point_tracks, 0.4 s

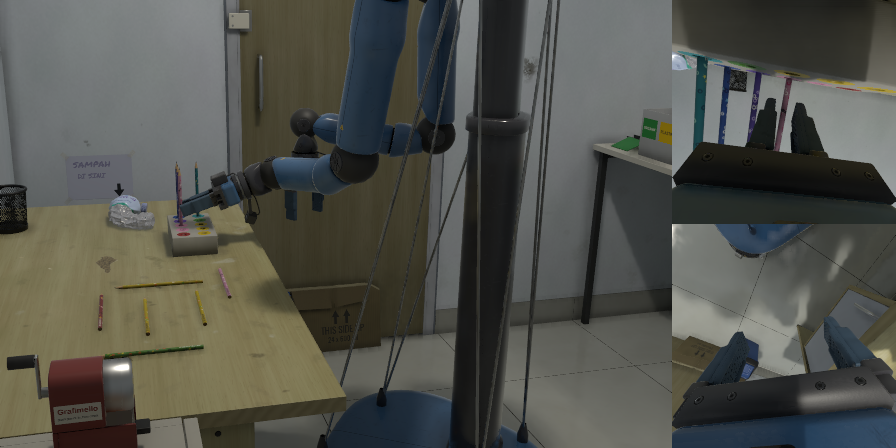R -79 -34 1996, -2 96 29, -60 22 -77, 94. L -348 -38 1830, -92 37 -9, 21 28 -94, 22. Base. Camera 576, 1 -96 -28
0: (303.9, 163.3, 1.962)
1: (317.5, 205.1, 2.040)
2: (289.3, 214.4, 1.952)
10: (233.4, 187.9, 1.842)
11: (185.4, 209.2, 1.810)
12: (184.8, 204.4, 1.850)
base: (0.000, 0.000, 0.000)

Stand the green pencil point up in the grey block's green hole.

0: (303.9, 163.3, 1.961)
1: (317.6, 205.1, 2.040)
2: (289.3, 214.4, 1.952)
10: (242.0, 183.6, 1.811)
11: (197.1, 212.3, 1.785)
12: (196.2, 207.6, 1.825)
